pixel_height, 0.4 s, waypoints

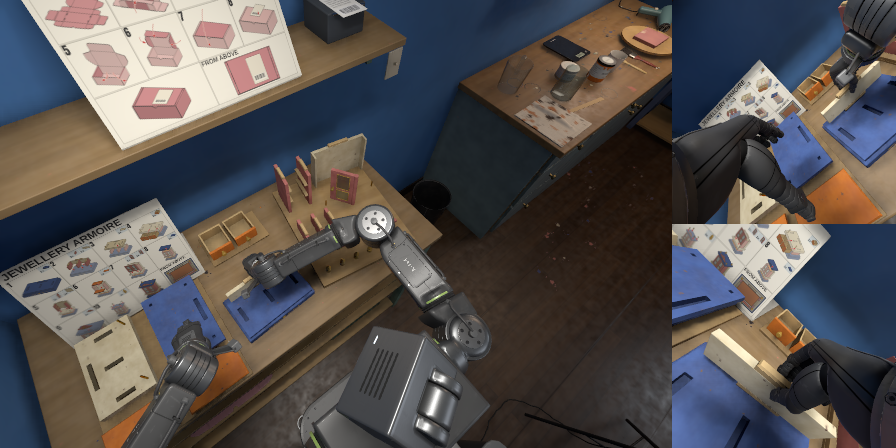R -215 963 405, 0 100 -1, -66 1 76, 6, tips 13 29 104, 20 47 105, 5 47 105, -8 34 48, -17 32 46. L -281 823 174, 0 100 0, 60 0 -80, 81, tips 13 10 103, 18 -89 104, 3 -90 105, -11 -90 102, -24 -88 86. Base. Camera 1069, 3 85 53, 100 -4 0

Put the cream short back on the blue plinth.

R255274101501498502494t504534480i496481491m498484491r500500500l500500500 L204342246500500500500 B500500500
